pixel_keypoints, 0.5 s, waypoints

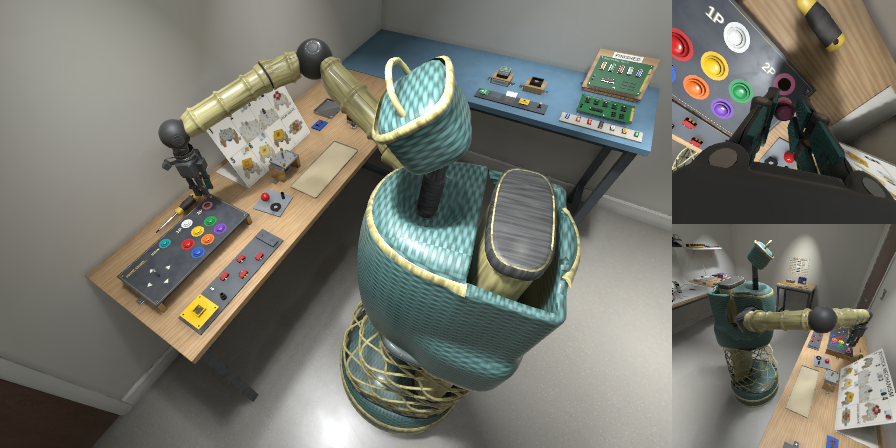R -469 -126 1195, 6 62 78, 9 -79 61, 24. Base. Camera 980, -5 -61 -79

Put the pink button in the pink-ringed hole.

R354422528365461532367455520 B500500500
